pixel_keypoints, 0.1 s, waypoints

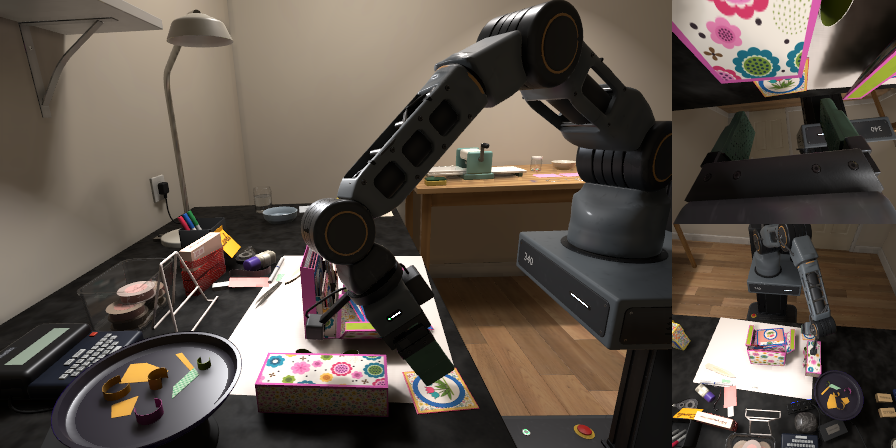R 109 152 466, 58 77 26, -7 -27 96, 82. Camera 352, -4 -96 -28

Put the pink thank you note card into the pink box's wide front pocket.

R534603514598746517574669514
